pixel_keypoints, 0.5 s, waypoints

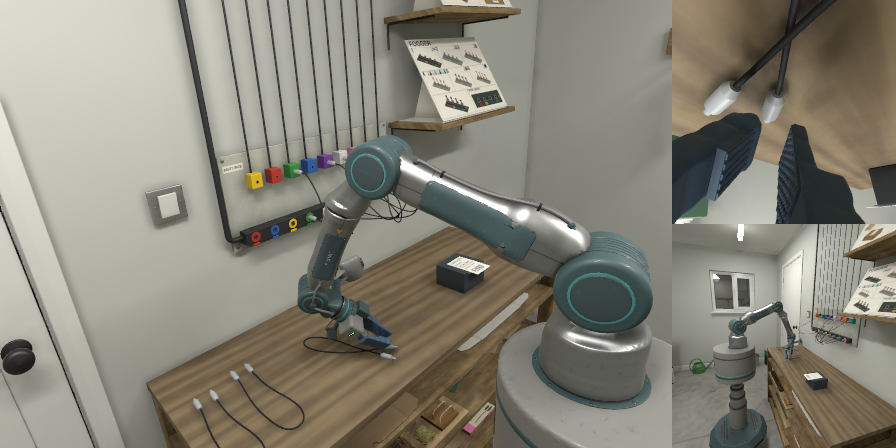R 131 296 1099, 75 52 41, -1 -60 80, 17. Base. Camera 716, -9 -93 -35

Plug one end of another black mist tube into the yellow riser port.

R517650515552685509551668508 B500500500
